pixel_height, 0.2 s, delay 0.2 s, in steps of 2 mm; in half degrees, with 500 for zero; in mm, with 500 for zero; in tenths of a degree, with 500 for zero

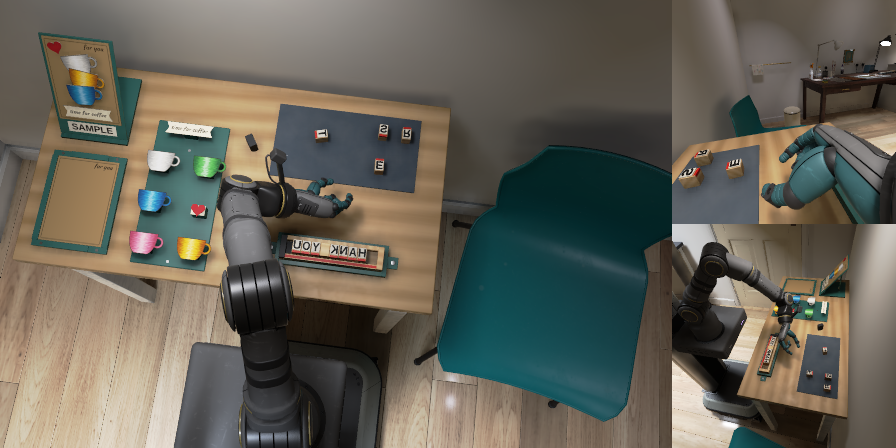R 14 1191 372, 47 66 58, 78 0 -63, 20, tips 13 16 104, 12 62 105, 6 36 62. Base. Camera 2068, 1 97 25, 100 -1 0

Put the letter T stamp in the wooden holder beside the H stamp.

R330168438506461497501t499500500i500499500m500500500 B500500500
